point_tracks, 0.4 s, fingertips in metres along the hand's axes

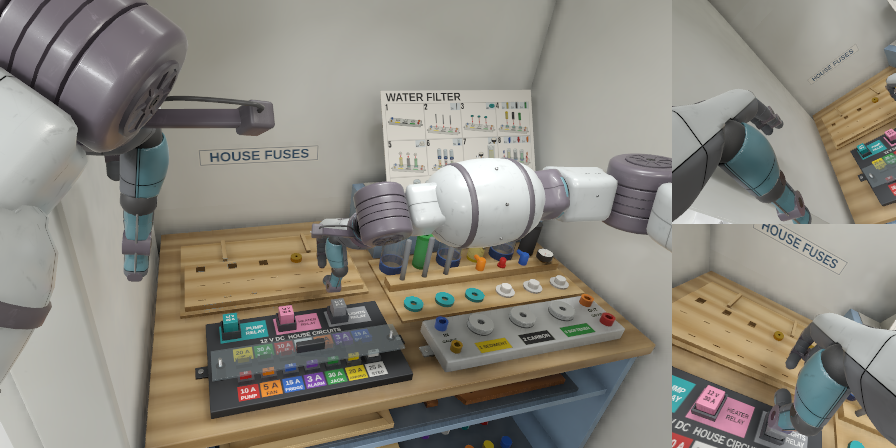R -21 103 899, -21 83 52, -22 -56 80, 20, tips 24 30 133, 25 86 135, 9 55 92. L -207 -15 459, -26 71 65, 32 70 -64, 119, tips 22 14 152, 30 -130 154, 6 -130 154. Base. Camera 650, 7 -85 -52
0: (337.6, 225.0, 0.836)
1: (326.8, 281.2, 0.883)
2: (322.7, 268.3, 0.915)
3 thumb: (0.024, 0.030, 0.133)
4 index: (0.025, 0.086, 0.135)
5 middle: (0.009, 0.055, 0.092)
10: (126.7, 104.2, 0.381)
11: (134.5, 259.6, 0.415)
12: (130.1, 166.4, 0.504)
13 thumb: (0.022, 0.014, 0.152)
14 index: (0.030, -0.130, 0.154)
15 middle: (0.006, -0.130, 0.154)
base: (0.000, 0.000, 0.000)

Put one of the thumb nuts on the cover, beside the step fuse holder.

0: (344.5, 203.7, 0.931)
1: (334.2, 255.7, 0.977)
2: (329.8, 244.6, 1.009)
4 index: (0.026, 0.086, 0.136)
5 middle: (0.009, 0.055, 0.093)
10: (126.9, 104.8, 0.381)
11: (134.6, 260.2, 0.415)
12: (130.2, 167.0, 0.504)
